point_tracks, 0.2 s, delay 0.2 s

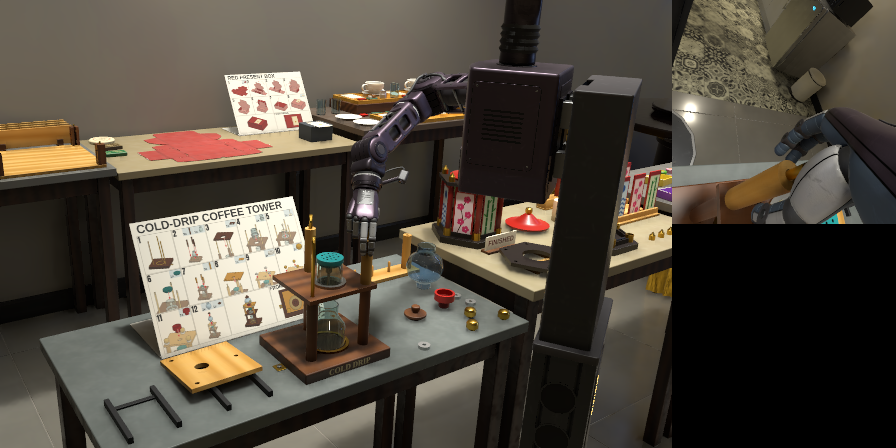R 67 45 1460, -4 94 33, -11 33 -94, 45, tips 13 10 105, 20 68 105, 5 68 106, -8 34 54, -18 33 48. Base. Camera 777, 3 -94 -33
0: (370.2, 189.9, 1.420)
1: (367.9, 239.1, 1.490)
2: (366.0, 250.2, 1.429)
3: (0.013, 0.010, 0.105)
4: (0.020, 0.068, 0.105)
5: (0.005, 0.068, 0.106)
6: (-0.008, 0.034, 0.054)
7: (-0.018, 0.033, 0.048)
base: (0.000, 0.000, 0.000)

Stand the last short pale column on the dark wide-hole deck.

0: (371.9, 159.2, 1.400)
1: (369.5, 210.5, 1.471)
2: (367.3, 220.5, 1.408)
3: (0.013, 0.011, 0.105)
6: (-0.008, 0.034, 0.056)
7: (-0.018, 0.033, 0.050)
